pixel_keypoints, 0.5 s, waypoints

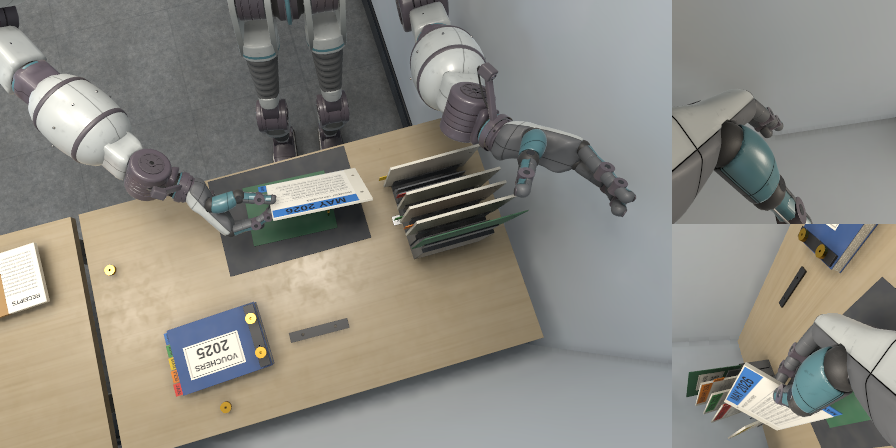R -143 -41 1033, 97 -23 4, 17 83 52, 0, tips 22 48 153, 29 69 155, 6 69 154. L 335 -45 688, -6 71 -71, -100 -10 -1, 119, tips 21 14 152, 30 -130 154, 6 -130 154. Base. Camera 1189, 1 -19 -98

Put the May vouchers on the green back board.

R353495548404477548406481549t503524490i500484494m500493497 L712378500t500500500 B500500500
